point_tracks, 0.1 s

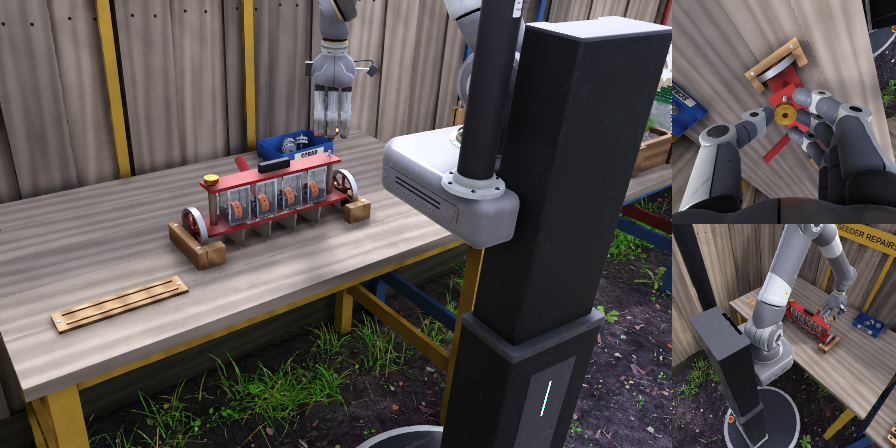R -11 -234 1459, -4 88 48, 3 48 -88, 27, tips 0 -25 176, 30 19 177, 0 25 179, -30 18 177. Base. Camera 719, 4 -88 -47
0: (332.3, 75.6, 1.402)
1: (330.0, 122.1, 1.480)
2: (330.4, 128.7, 1.439)
3: (0.000, -0.025, 0.176)
4: (0.030, 0.019, 0.177)
5: (0.000, 0.025, 0.179)
6: (-0.030, 0.018, 0.177)
base: (0.000, 0.000, 0.000)

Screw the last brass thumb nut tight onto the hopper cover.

0: (331.1, 83.2, 1.411)
1: (329.0, 130.1, 1.482)
2: (329.2, 134.7, 1.455)
3: (0.000, -0.018, 0.174)
5: (0.000, 0.015, 0.176)
6: (-0.030, 0.017, 0.177)
